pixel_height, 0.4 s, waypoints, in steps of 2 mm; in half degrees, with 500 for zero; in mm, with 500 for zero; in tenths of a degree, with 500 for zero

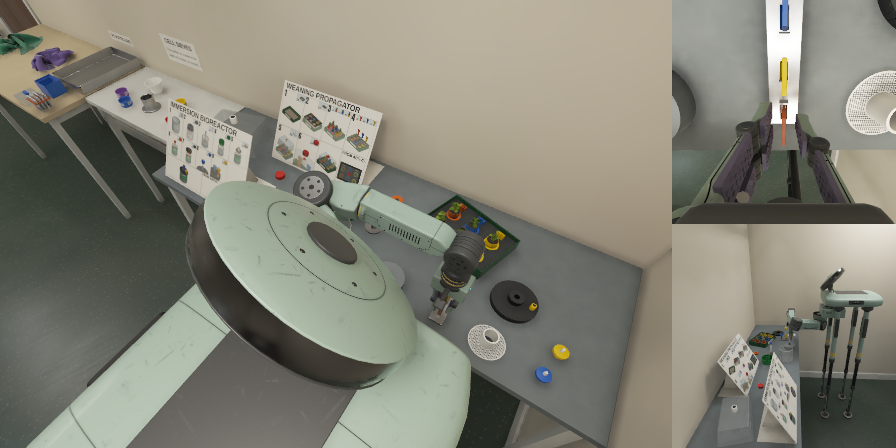R 241 869 416, 1 100 0, 81 -1 -58, 24. Base. Camera 1736, -4 78 63, 100 5 0

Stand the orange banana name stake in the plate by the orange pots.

R442304434500500500476 B500500500
